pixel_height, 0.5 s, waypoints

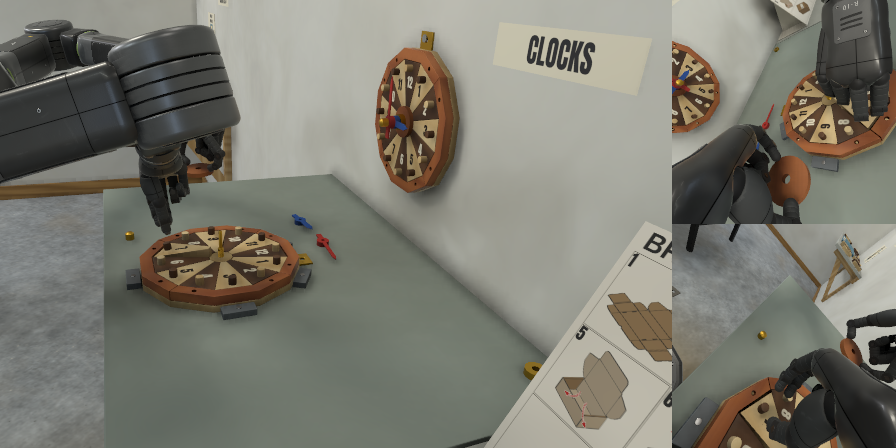R -273 375 853, 15 99 -2, -37 7 93, 30, tips 15 24 124, 23 69 125, 6 70 125, -10 40 66, -21 39 60. L -251 332 1021, 0 100 0, -88 0 48, 30, tips 16 -16 108, 16 -78 109, 7 -45 64, -10 -43 56, -22 -42 51. Base. Camera 455, 2 39 92, 100 -5 0

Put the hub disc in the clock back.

R164233058500503500491t500504500i500496500m500494500r500499500l501500500 L198169123500500500485t500490497i501510497m500500500r500500500l501500501 B500501500
